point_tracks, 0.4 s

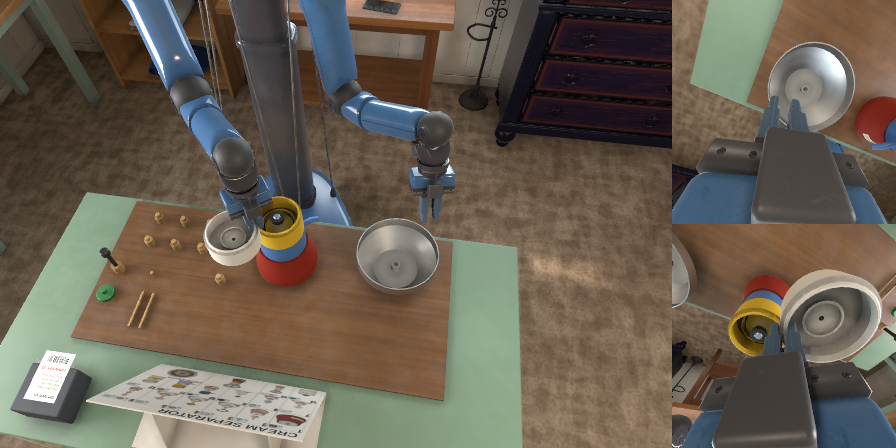R -183 -2 1092, 3 55 83, -90 39 -22, 10. L 222 -21 1156, 6 80 60, -100 8 -1, 17. Base. Camera 1197, -4 -55 -84
0: (243.4, 189.7, 0.992)
1: (259.8, 219.6, 1.095)
2: (247.4, 224.7, 1.088)
10: (431.3, 170.6, 1.084)
11: (420.6, 214.8, 1.156)
12: (436.1, 213.6, 1.156)
base: (0.000, 0.000, 0.000)

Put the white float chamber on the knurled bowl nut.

0: (264.4, 179.6, 1.001)
1: (277.3, 212.0, 1.102)
2: (268.5, 213.5, 1.101)
10: (431.5, 170.3, 1.084)
11: (420.8, 214.6, 1.155)
12: (436.2, 213.3, 1.156)
